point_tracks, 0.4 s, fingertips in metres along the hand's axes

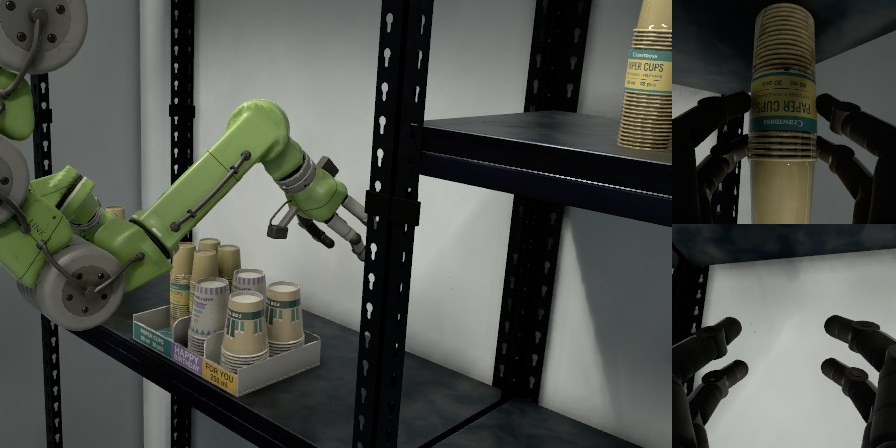R 23 21 1167, 50 58 64, -67 -22 71, 60, tips 19 -38 147, 18 38 147, -18 38 147, -18 -38 147. L -463 48 1540, 0 40 92, -100 -7 3, 44, tips 18 29 147, 18 -31 146, -18 -29 146, -18 27 146. Base. Camera 1215, 5 -97 -25
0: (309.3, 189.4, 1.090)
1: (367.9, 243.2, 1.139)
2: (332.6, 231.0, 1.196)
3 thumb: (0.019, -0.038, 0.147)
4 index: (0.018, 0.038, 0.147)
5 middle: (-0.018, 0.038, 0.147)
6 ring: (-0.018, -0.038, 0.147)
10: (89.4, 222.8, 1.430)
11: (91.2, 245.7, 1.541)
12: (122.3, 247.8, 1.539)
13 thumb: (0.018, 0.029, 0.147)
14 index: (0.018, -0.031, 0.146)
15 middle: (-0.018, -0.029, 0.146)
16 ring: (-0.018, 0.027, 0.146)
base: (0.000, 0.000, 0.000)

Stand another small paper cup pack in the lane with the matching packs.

0: (309.4, 189.5, 1.090)
1: (368.1, 243.3, 1.139)
2: (332.6, 231.1, 1.196)
6 ring: (-0.018, -0.037, 0.147)
10: (90.1, 219.0, 1.399)
11: (98.0, 242.9, 1.510)
12: (122.2, 244.9, 1.506)
13 thumb: (0.018, 0.024, 0.145)
14 index: (0.018, -0.024, 0.145)
15 middle: (-0.018, -0.023, 0.145)
16 ring: (-0.018, 0.021, 0.145)
